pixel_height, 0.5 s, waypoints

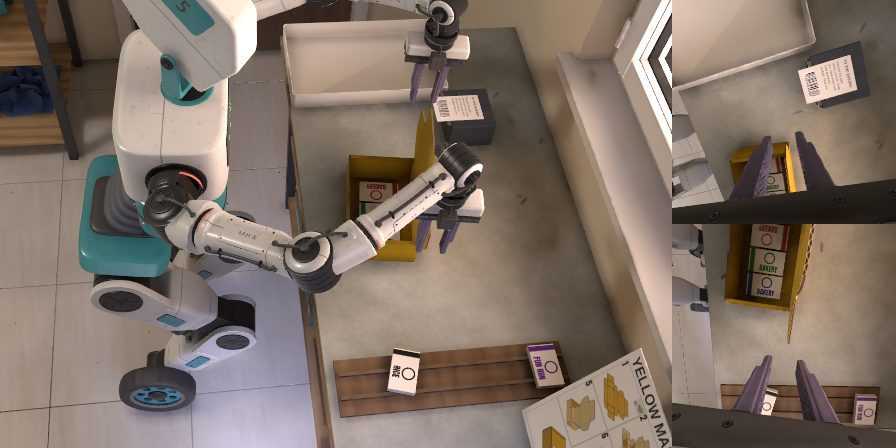R 291 1410 897, -2 100 0, 100 2 -1, 36. L 299 1411 1291, -3 100 0, 100 3 -1, 35. Base. Camera 1613, 6 83 55, 100 -7 0

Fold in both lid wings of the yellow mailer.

R429219199500500500500 L423115198500500500500 B500500500
